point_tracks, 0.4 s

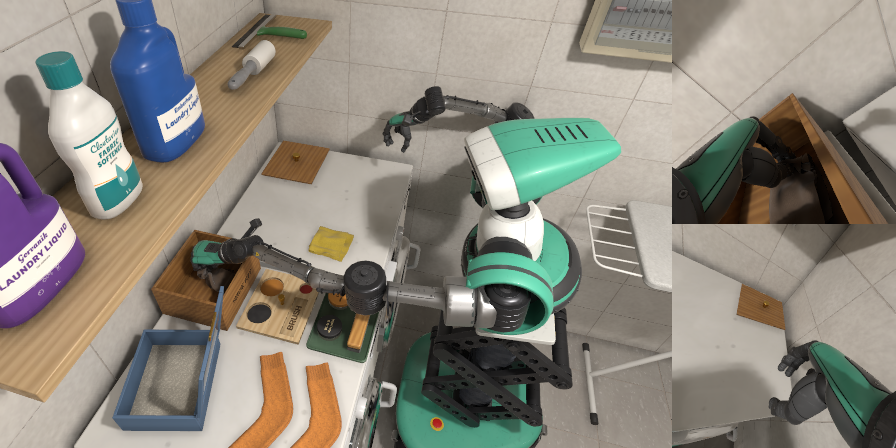R 198 -258 1475, 0 71 70, -72 -49 49, 41, tips 15 19 124, 24 75 125, 6 75 126, -10 40 66, -21 39 60. L -375 119 1297, -33 60 73, 90 43 5, 0, tips 13 -35 125, 24 -48 125, 6 -50 126, -10 -43 56, -22 -42 51. Base. Camera 1043, 0 -71 -70
0: (399.4, 111.6, 1.391)
1: (403.1, 147.9, 1.460)
2: (388.4, 140.4, 1.490)
3: (0.015, 0.019, 0.124)
4: (0.024, 0.075, 0.125)
5: (0.006, 0.075, 0.126)
6: (-0.010, 0.040, 0.066)
7: (-0.021, 0.039, 0.060)
10: (209.5, 240.7, 1.209)
11: (207.6, 265.9, 1.297)
12: (201.3, 262.9, 1.296)
13: (0.013, -0.035, 0.125)
14: (0.024, -0.048, 0.125)
15: (0.006, -0.050, 0.126)
16: (-0.010, -0.043, 0.056)
17: (-0.022, -0.042, 0.051)
base: (0.000, 0.000, 0.000)

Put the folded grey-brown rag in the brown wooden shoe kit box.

0: (399.5, 111.6, 1.391)
1: (403.2, 147.9, 1.460)
2: (388.4, 140.4, 1.490)
4: (0.024, 0.076, 0.125)
10: (208.6, 242.2, 1.216)
11: (206.8, 267.2, 1.305)
12: (200.5, 264.3, 1.304)
13: (0.016, -0.051, 0.119)
14: (0.021, -0.042, 0.123)
15: (0.005, -0.042, 0.122)
16: (-0.011, -0.043, 0.055)
17: (-0.021, -0.042, 0.051)
